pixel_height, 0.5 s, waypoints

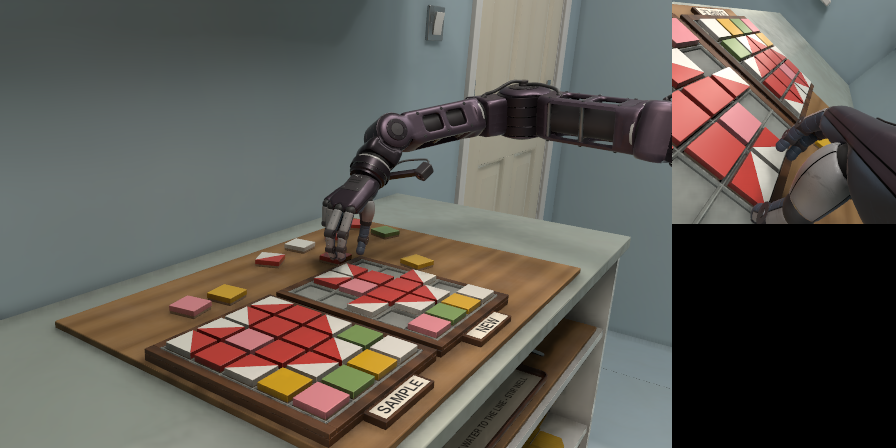R 32 300 913, -8 99 -11, -57 -14 -81, 50, tips 13 8 105, 20 70 105, 5 71 106, -9 35 54, -18 33 49. Base. Camera 360, 1 27 96, 100 -4 0

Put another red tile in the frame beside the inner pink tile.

R337239051511497493499t500499500i500501500m500500500r500499501l500500500 B500500500
